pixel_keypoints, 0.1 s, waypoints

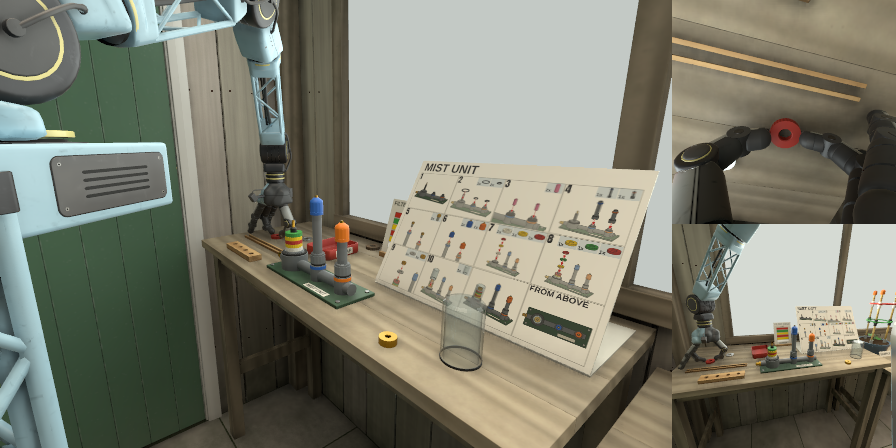R -196 36 1192, 0 97 23, -72 -16 67, 34, tips 0 -28 158, 30 112 167, 0 29 160, -30 112 167. Camera 312, -1 -97 -23

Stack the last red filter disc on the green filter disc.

R439456496445511501437508492t500504498i500487508m500492497r500487508
